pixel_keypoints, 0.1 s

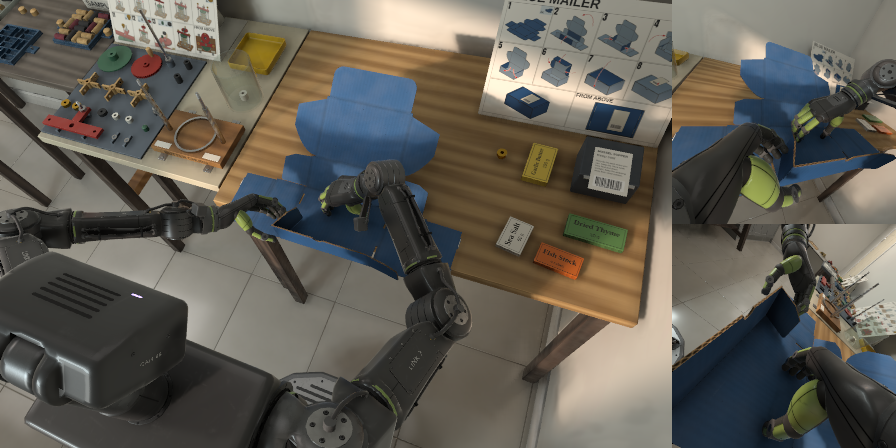R 25 -22 1125, 16 43 89, -92 -25 29, 77, tips 15 1 125, 21 92 125, 4 93 125, -12 93 122, -28 94 107. L -137 5 1092, 82 51 25, -39 83 -40, 48, tips 15 -16 124, 21 -78 125, 4 -78 125, -12 -78 122, -28 -79 109. Base. Camera 1866, -14 -48 -87

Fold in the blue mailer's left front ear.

R502451509530497505491481509t500500499i500501500m499502500r500500500l500501500 L398462500438515504447490496t500488500i500512500m500512500r500512500l500512500 B500500500
